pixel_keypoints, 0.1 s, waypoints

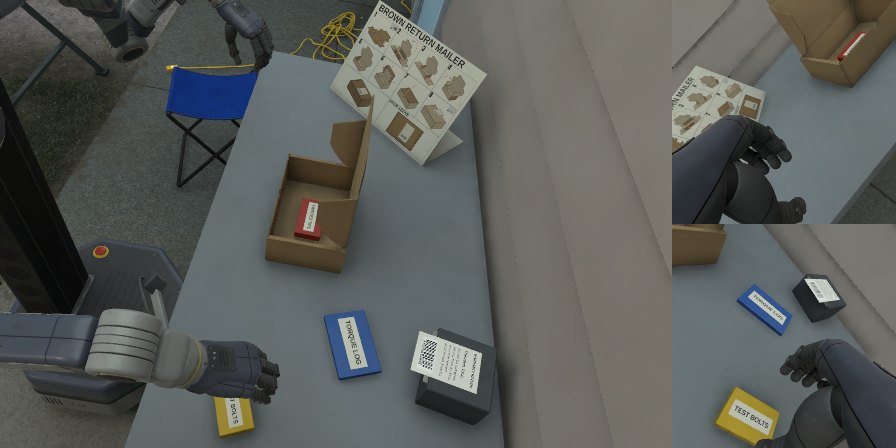R -155 234 736, -15 62 77, 95 -12 28, 73, tips 15 3 124, 21 90 126, 4 91 125, -12 91 122, -27 91 109. L -209 -383 1171, -2 67 74, -90 -34 28, 40, tips 15 -19 124, 21 -74 126, 4 -75 125, -12 -75 122, -28 -77 109. Base. Camera 1663, 15 -61 -77

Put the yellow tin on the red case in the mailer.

R393694529364752526425733525t500499500i500500500m500500500r500500500l500502500 L406184500t500500501i500500500m500500500r500500500l500500500 B500500500
